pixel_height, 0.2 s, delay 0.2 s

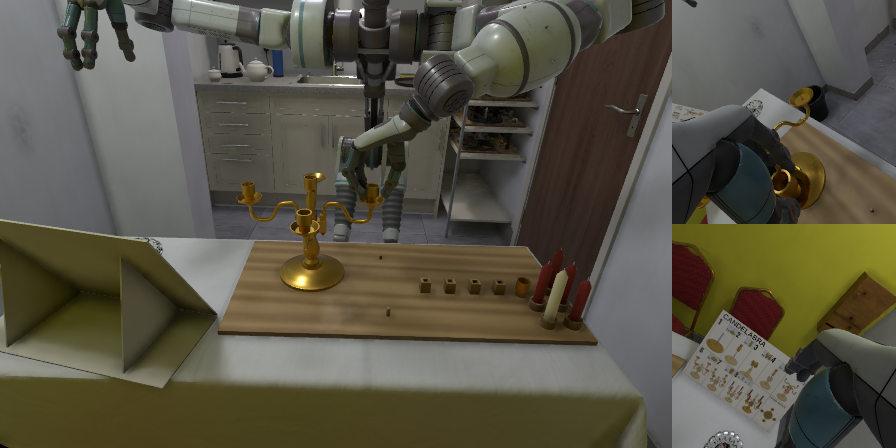R -468 81 900, 0 100 0, -16 0 -99, 119, tips 21 -14 152, 30 130 154, 6 130 155. L 87 330 812, -1 100 0, 94 1 -33, 29, tips 21 -34 153, 34 -82 155, 8 -83 154. Base. Camera 565, 1 46 89, 100 -1 0

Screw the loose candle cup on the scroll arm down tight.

R107056484500500500500i500500500m500500500 L373186237500445502499t500500500i500501500m499500500 B500500500
